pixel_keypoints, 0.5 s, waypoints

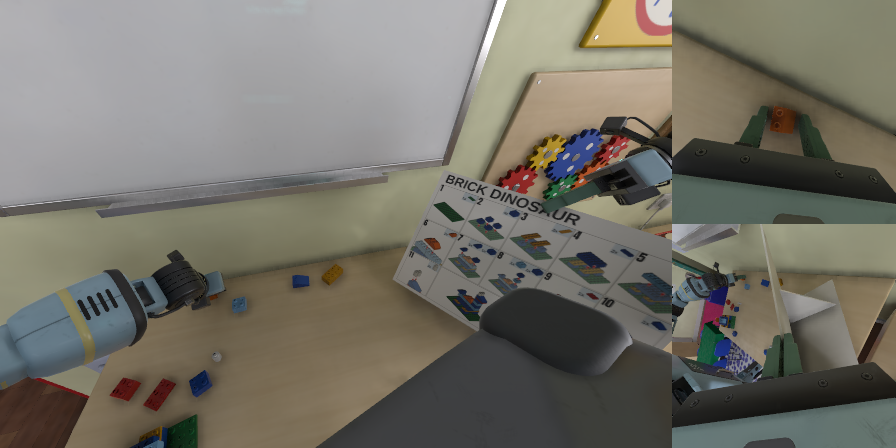R 400 -34 418, -72 46 52, 56 -6 83, 3. L -351 189 621, -23 35 91, 90 -28 33, 43. Base. Camera 565, 0 -76 -65

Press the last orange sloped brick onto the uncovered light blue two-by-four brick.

R803415500713471504711471493 L357594499382596495364605504
